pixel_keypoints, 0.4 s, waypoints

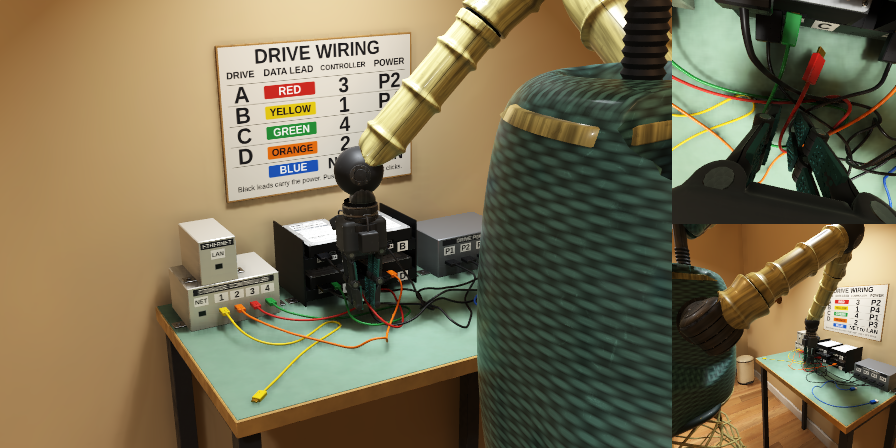R 51 130 1467, 5 97 25, 95 -12 28, 20. Base. Camera 619, -3 -95 -30

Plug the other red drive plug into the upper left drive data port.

R524504498517601499535597498 B500500500
